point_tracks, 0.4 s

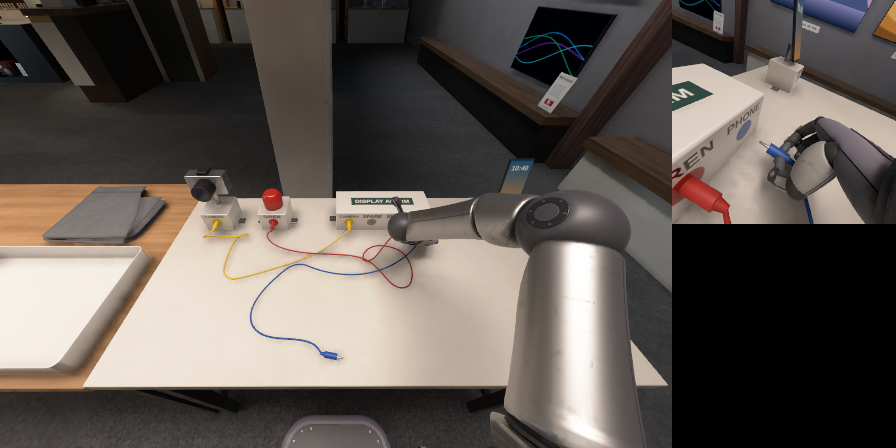R 253 40 709, 1 25 97, 100 1 -1, 1, tips 14 29 90, 15 48 92, 5 38 53, -8 36 47. Base. Head 0 46. Camera 569, 0 -69 -72
0: (433.5, 227.0, 0.593)
1: (414.2, 236.0, 0.709)
2: (421.1, 236.1, 0.709)
3: (0.014, 0.029, 0.090)
4: (0.015, 0.048, 0.092)
5: (0.005, 0.038, 0.053)
6: (-0.008, 0.036, 0.047)
base: (0.000, 0.000, 0.000)
head: (0.001, 0.803)

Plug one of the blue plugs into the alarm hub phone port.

0: (433.6, 223.3, 0.602)
1: (414.6, 232.8, 0.719)
2: (421.0, 232.9, 0.718)
3: (0.018, 0.051, 0.075)
4: (0.020, 0.027, 0.074)
